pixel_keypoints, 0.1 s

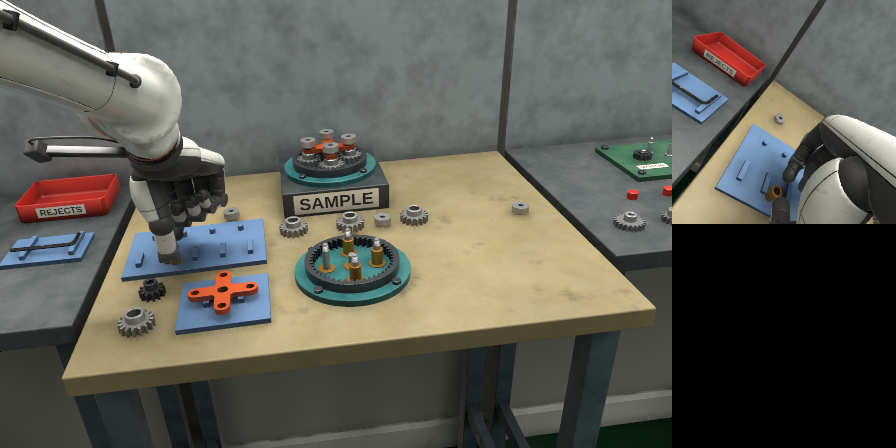R -225 33 827, 5 87 49, -6 -49 87, 10, tips 24 44 155, 25 90 157, 9 61 105, -14 58 94, -30 56 85. Base. Camera 1289, -6 -88 -47

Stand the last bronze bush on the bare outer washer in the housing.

R324421504338546502343527506t500500500i500498500m500501500r500500500l500500500
